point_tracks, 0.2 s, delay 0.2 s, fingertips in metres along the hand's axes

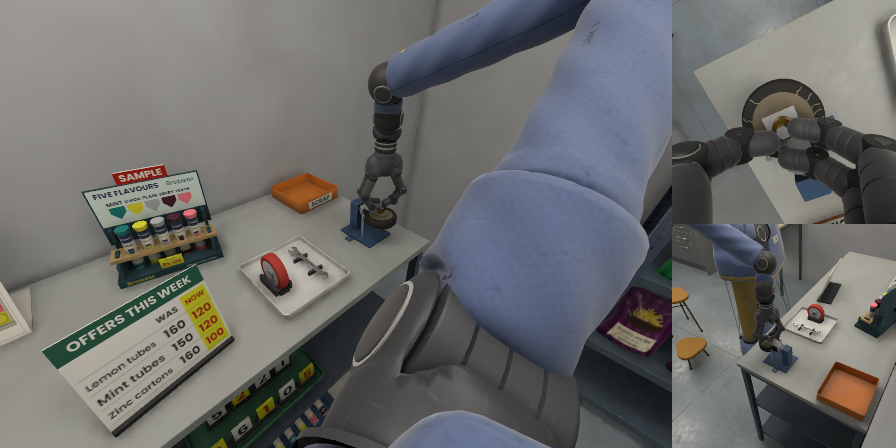R 137 -55 883, 1 83 56, -96 16 -21, 2, tips 0 -15 159, 15 12 161, -15 5 157. Base. Head -62 34. Camera 579, 0 -83 -56
0: (382.5, 168.9, 0.816)
1: (382.6, 204.7, 0.885)
2: (376.1, 205.7, 0.880)
3 thumb: (0.000, -0.015, 0.159)
4 index: (0.015, 0.012, 0.161)
5 middle: (-0.015, 0.005, 0.157)
base: (0.000, 0.000, 0.000)
head: (-1.084, 0.591)

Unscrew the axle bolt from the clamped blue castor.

0: (380.8, 169.5, 0.812)
1: (378.8, 204.3, 0.887)
2: (376.5, 207.3, 0.872)
3 thumb: (0.000, -0.008, 0.155)
4 index: (0.015, 0.005, 0.156)
head: (-1.083, 0.591)
